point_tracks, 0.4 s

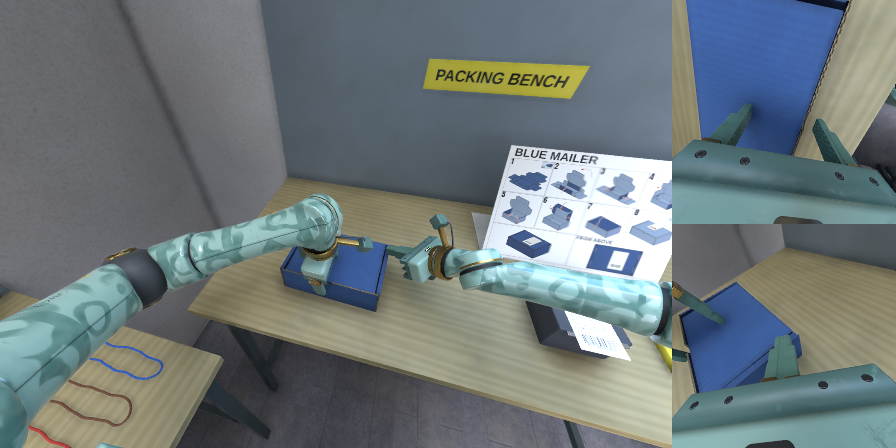R 139 65 606, -57 -8 82, 76 -44 48, 0. L -20 112 575, 7 56 82, -29 80 -53, 86. Base. Head 9 43. Camera 1407, 0 -73 -68
0: (435.1, 259.3, 0.507)
1: (388.7, 251.4, 0.601)
2: (393.9, 247.4, 0.610)
10: (320.3, 245.6, 0.476)
11: (319.1, 292.0, 0.547)
12: (333.0, 251.3, 0.602)
base: (0.000, 0.000, 0.000)
head: (0.164, 0.748)

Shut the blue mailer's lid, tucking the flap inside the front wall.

0: (433.8, 260.8, 0.512)
1: (383.3, 257.4, 0.597)
2: (397.9, 246.3, 0.624)
10: (320.7, 245.2, 0.478)
11: (319.2, 292.0, 0.548)
12: (333.0, 251.7, 0.604)
